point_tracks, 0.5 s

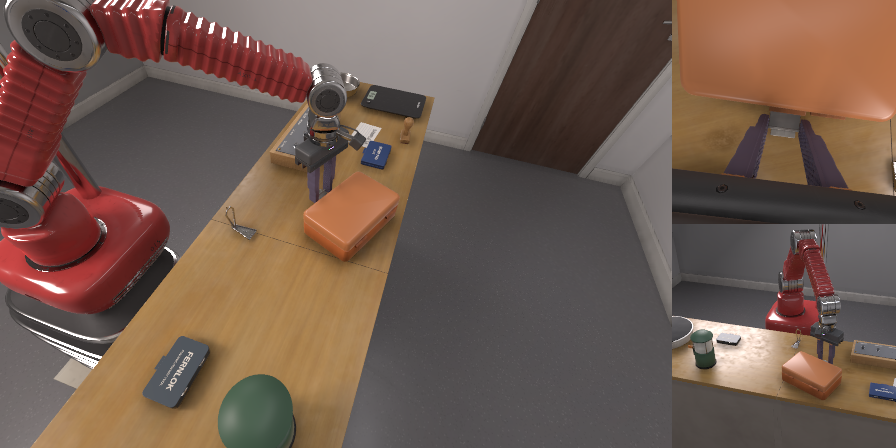R -39 -81 830, -7 64 77, -65 56 -52, 40. Camera 1521, 5 -65 -76
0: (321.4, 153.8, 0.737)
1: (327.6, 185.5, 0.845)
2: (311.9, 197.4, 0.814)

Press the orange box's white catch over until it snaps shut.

0: (327.0, 155.8, 0.727)
1: (329.8, 183.5, 0.843)
2: (311.1, 197.6, 0.807)
